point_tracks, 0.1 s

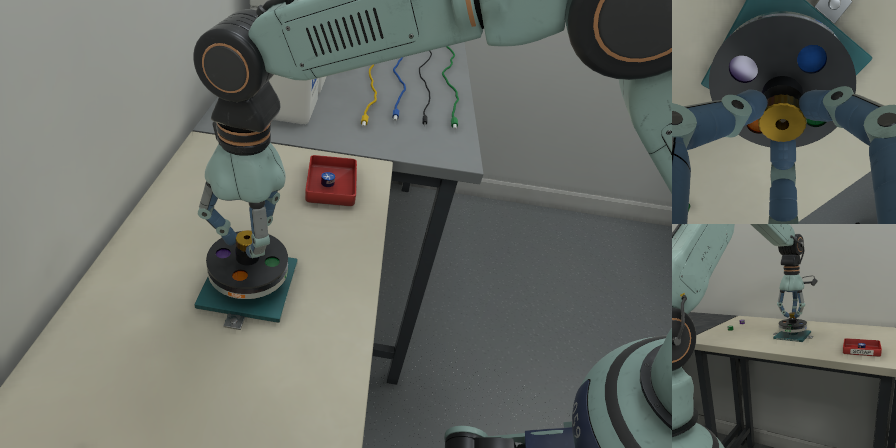R -119 18 664, -9 75 65, 99 10 2, 24, tips 0 -21 146, 17 10 146, -18 10 146. Camera 547, 8 -76 -65
0: (244.1, 162.1, 0.586)
1: (230.2, 234.9, 0.663)
2: (263.1, 238.2, 0.664)
3: (0.000, -0.021, 0.146)
4: (0.017, 0.010, 0.146)
5: (-0.018, 0.010, 0.146)

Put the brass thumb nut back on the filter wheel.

0: (243.3, 163.2, 0.586)
1: (227.1, 236.5, 0.662)
2: (264.6, 238.4, 0.666)
3: (0.000, -0.025, 0.146)
4: (0.020, 0.011, 0.146)
5: (-0.020, 0.010, 0.146)
